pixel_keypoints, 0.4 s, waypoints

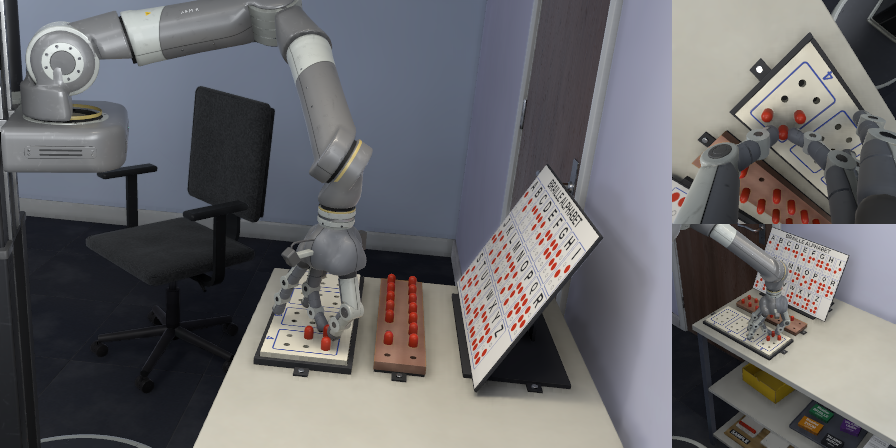R -13 164 1232, -7 94 33, -64 -30 71, 9, tips 0 -18 176, 30 98 175, 0 14 178, -30 95 176. Camera 1426, 7 -94 -32

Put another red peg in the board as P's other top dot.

R496551501496654503487646500t500498500i500500500m500500500r500500500
